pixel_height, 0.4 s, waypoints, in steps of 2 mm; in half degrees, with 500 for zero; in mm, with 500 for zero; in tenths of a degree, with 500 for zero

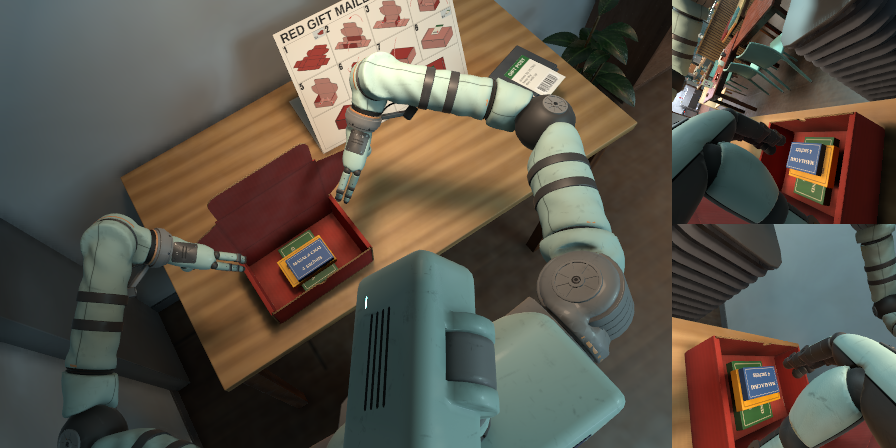R -69 844 493, -21 98 0, -32 -7 -94, 81, tips 13 -10 103, 18 88 105, 3 89 106. L -324 844 321, 8 98 19, -100 7 6, 81, tips 12 9 104, 18 -86 105, 3 -88 105. Base. Camera 1811, -11 90 42, 99 12 0

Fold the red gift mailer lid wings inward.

R342166483500501500500t500502501i500498501m500497500 L209252483500499499498t500498500i500501500m500502500 B500500500
